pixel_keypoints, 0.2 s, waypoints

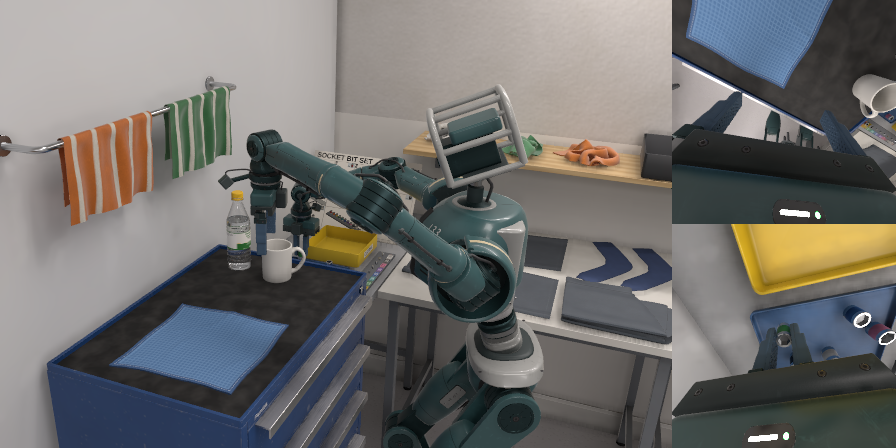R -115 92 2239, -2 93 37, 93 15 -33, 19. L -152 31 1490, -2 93 37, 7 -37 93, 110. Base. Camera 973, 2 -93 -37

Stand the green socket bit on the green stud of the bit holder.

R470479492466531490472531493 L429442500 B500500500
